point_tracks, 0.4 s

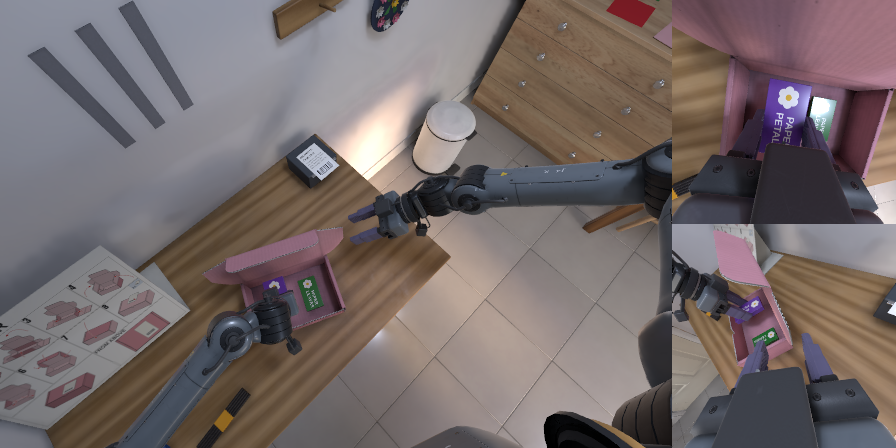R 48 12 775, -81 34 47, -6 -86 51, 50. L -147 195 814, -12 4 99, 94 -31 13, 54. Base. Camera 927, 0 -36 -93
0: (399.9, 210.1, 0.718)
1: (356.2, 240.4, 0.757)
2: (353.6, 215.6, 0.793)
10: (274.2, 309.8, 0.695)
11: (291.2, 294.2, 0.819)
12: (263.4, 304.2, 0.809)
base: (0.000, 0.000, 0.000)

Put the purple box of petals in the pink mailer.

10: (278.4, 313.5, 0.744)
11: (292.3, 298.8, 0.867)
12: (269.4, 307.0, 0.859)
